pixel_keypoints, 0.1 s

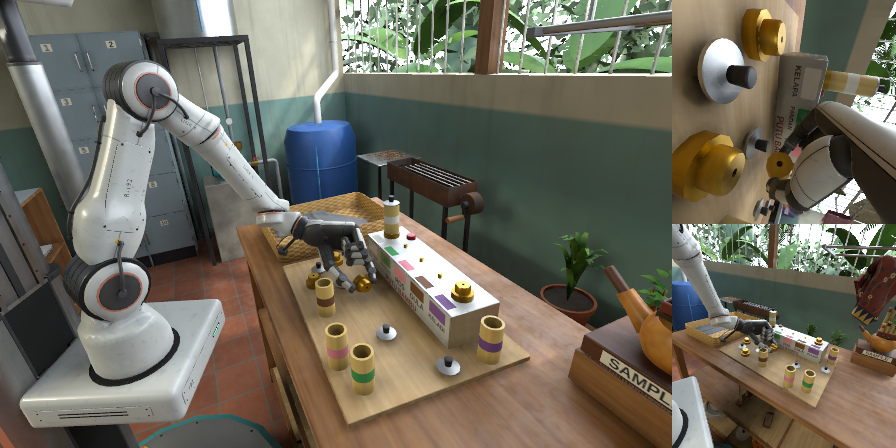R 64 142 902, 47 75 -47, 86 -27 43, 24, tips 22 34 176, 22 95 178, 9 64 89, -14 61 79, -31 60 72. Base. Camera 568, -7 -91 -42

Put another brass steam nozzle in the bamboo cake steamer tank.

R502528498520585502529579495t500515497i502486497m500500500r500500500l501500500 B500500500
